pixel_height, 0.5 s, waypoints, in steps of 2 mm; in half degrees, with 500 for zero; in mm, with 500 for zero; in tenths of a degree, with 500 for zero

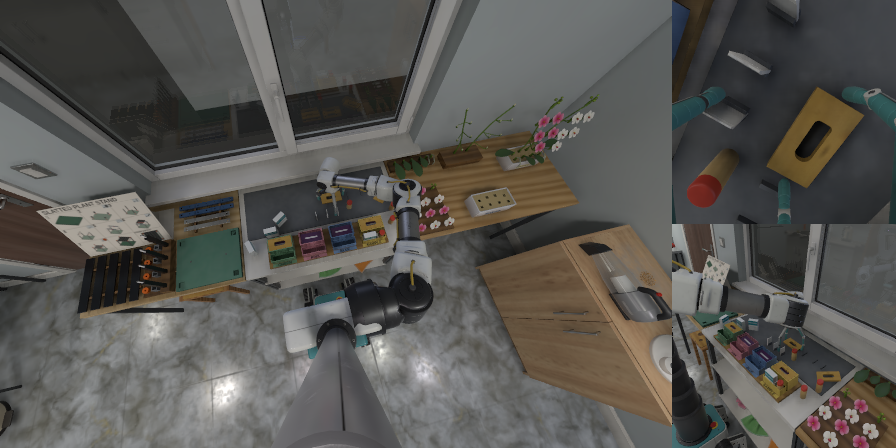R -22 1135 568, 2 100 -8, -23 8 97, 145, tips 0 -79 200, 68 39 200, -68 39 200. Base. Camera 1930, 0 93 36, 100 0 0

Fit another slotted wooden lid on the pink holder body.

R332201397500500500477t500500500i491495500m508495500 B500500500
